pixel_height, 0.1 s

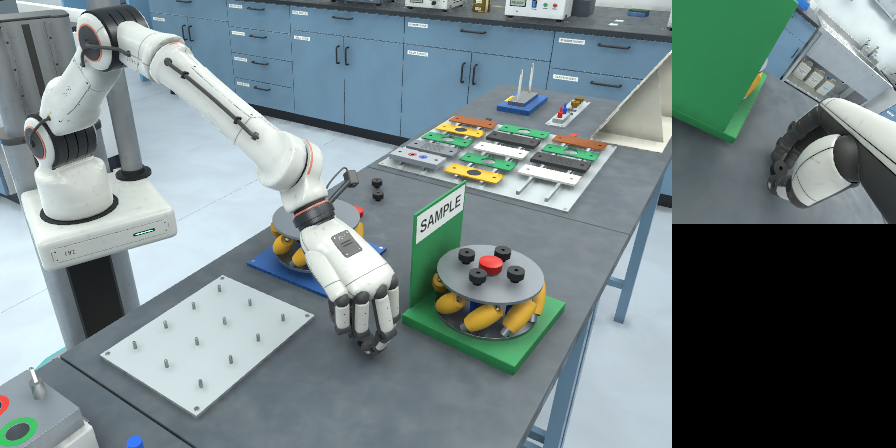R 35 597 720, 3 100 -3, 67 -4 -74, 20, tips 21 45 178, 34 85 179, 9 86 179, -14 57 94, -30 56 84. Camera 616, -1 48 87, 100 2 0

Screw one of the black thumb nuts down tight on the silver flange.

R364333019500500500483t502517495i499494498m500495497r500500496l501500496
